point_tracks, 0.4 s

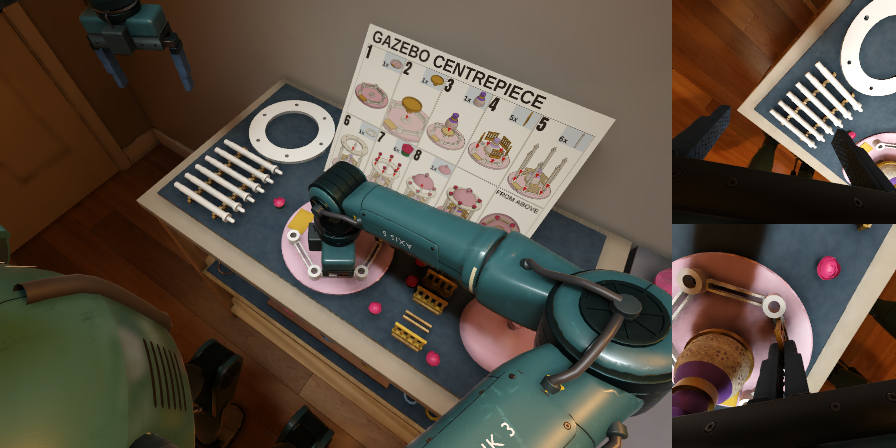R 3 70 641, 0 53 85, -1 85 -53, 4. L -317 -250 646, 0 53 85, 100 7 -5, 110. Base. Camera 647, 0 -53 -85
0: (337.6, 227.6, 0.539)
1: (336.9, 257.3, 0.647)
2: (336.8, 269.7, 0.635)
10: (118.8, 9.6, 0.544)
11: (189.7, 81.4, 0.643)
12: (117.3, 77.7, 0.649)
base: (0.000, 0.000, 0.000)

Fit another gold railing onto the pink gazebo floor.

0: (337.0, 227.2, 0.539)
1: (336.6, 254.2, 0.651)
2: (336.5, 273.6, 0.631)
10: (118.8, 9.6, 0.544)
11: (189.6, 81.4, 0.642)
12: (117.2, 77.7, 0.649)
